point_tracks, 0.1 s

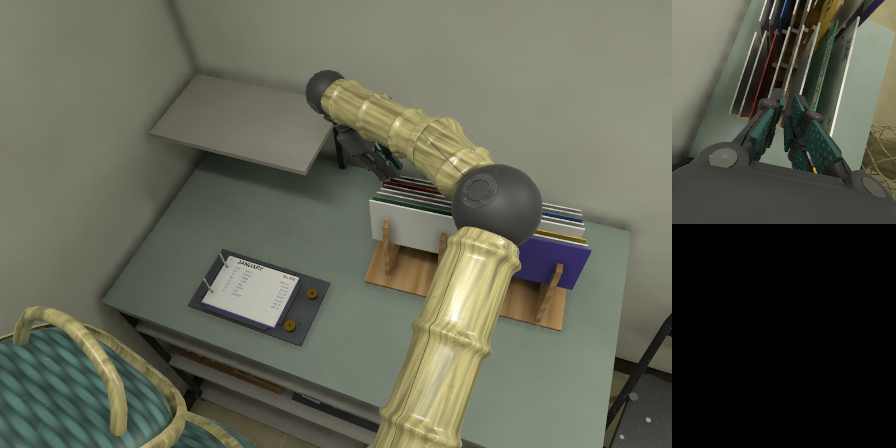R 116 -123 1201, 58 59 56, -31 79 -52, 12. Base. Camera 1213, -11 -58 -80
0: (357.2, 130.2, 1.134)
1: (389.0, 162.2, 1.210)
2: (385.3, 172.9, 1.193)
base: (0.000, 0.000, 0.000)

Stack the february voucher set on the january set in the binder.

0: (356.2, 132.3, 1.149)
1: (388.4, 164.5, 1.222)
2: (384.2, 175.0, 1.205)
